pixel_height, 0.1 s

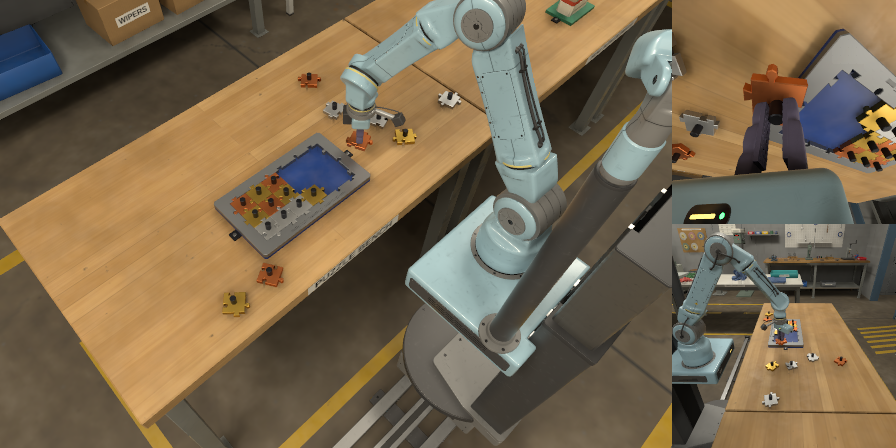R 69 975 897, 1 100 0, -3 0 -100, 13. Base. Camera 1060, 1 84 55, 100 -1 0

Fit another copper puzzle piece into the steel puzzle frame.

R348141090500472500487 B500500500
